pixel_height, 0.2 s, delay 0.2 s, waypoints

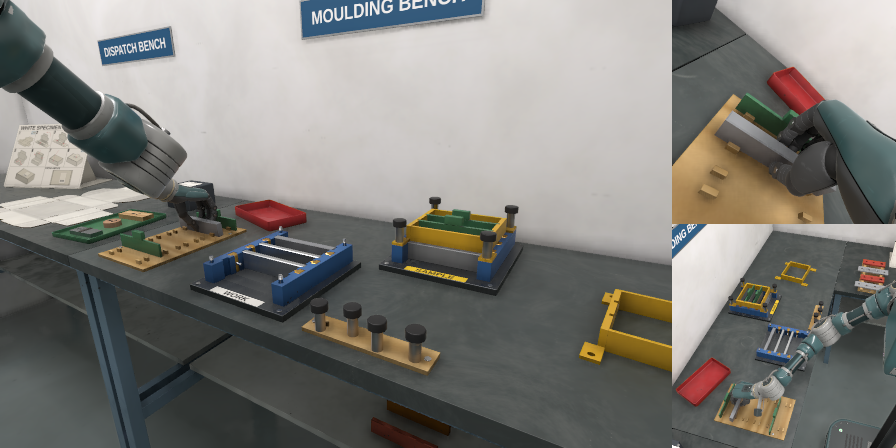R -378 316 1033, 14 97 22, 53 -26 81, 9, tips 16 34 124, 22 58 125, 4 58 125, -13 59 121, -27 60 109. Base. Camera 347, -1 30 95, 100 3 0

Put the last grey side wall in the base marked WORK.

R198222034501500500491t504537480i497478490m501489495r501495498l500499500 B501500500
